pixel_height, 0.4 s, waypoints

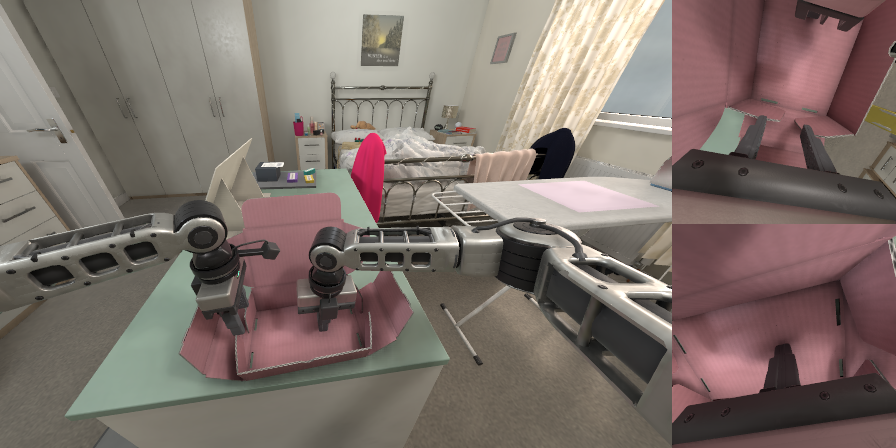R -28 446 301, -8 100 -1, 98 8 19, 0. L -186 380 276, 3 100 3, 19 2 -98, 48. Base. Head -8 32. Camera 461, 0 53 85, 100 0 0

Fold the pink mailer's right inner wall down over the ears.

R323321021499500500500 L241320066498500500502 B500500500
